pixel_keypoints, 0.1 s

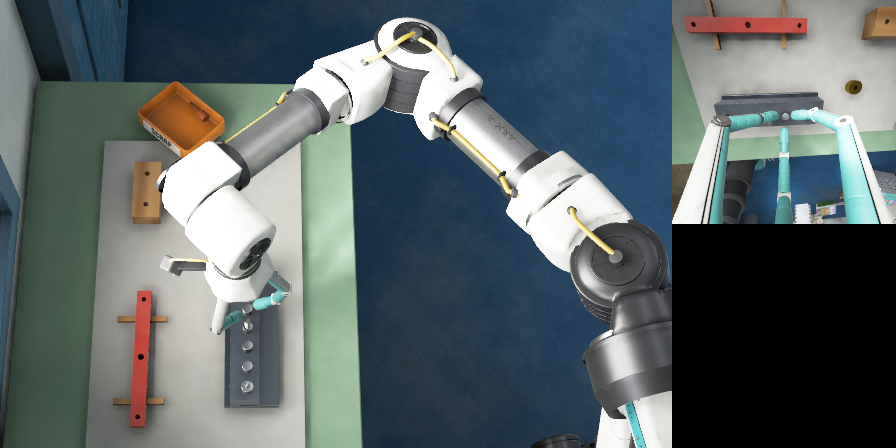R -125 109 1526, -3 34 94, 50 -81 31, 23, tips 0 -17 199, 16 10 200, -15 9 200. Base. Camera 1544, 7 -40 -91

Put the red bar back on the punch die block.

R374586483367644484392608484t500500500i500499500m500500500 B500500500
